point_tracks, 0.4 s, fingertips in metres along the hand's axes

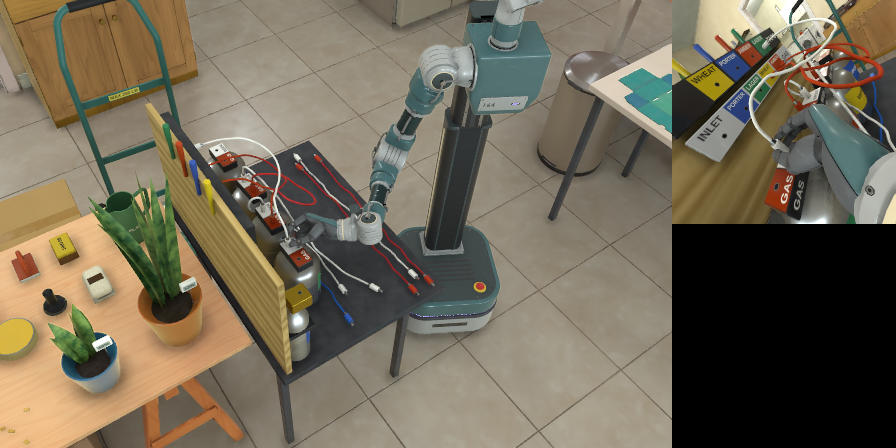R -126 45 1793, -79 55 -25, -60 -63 50, 11, tips 17 34 124, 24 60 126, 6 59 124, -10 43 56, -22 42 51. Base. Camera 2334, 1 -64 -77
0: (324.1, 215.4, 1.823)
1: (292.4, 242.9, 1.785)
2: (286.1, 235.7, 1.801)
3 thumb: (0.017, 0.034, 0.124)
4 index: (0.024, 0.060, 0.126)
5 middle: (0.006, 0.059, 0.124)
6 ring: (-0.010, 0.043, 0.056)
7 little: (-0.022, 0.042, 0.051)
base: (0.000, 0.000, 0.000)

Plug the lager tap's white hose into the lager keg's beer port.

0: (324.7, 217.4, 1.828)
1: (291.9, 243.7, 1.794)
2: (287.7, 238.7, 1.803)
3 thumb: (0.017, 0.065, 0.110)
4 index: (0.021, 0.042, 0.119)
5 middle: (0.005, 0.045, 0.116)
7 little: (-0.021, 0.042, 0.051)
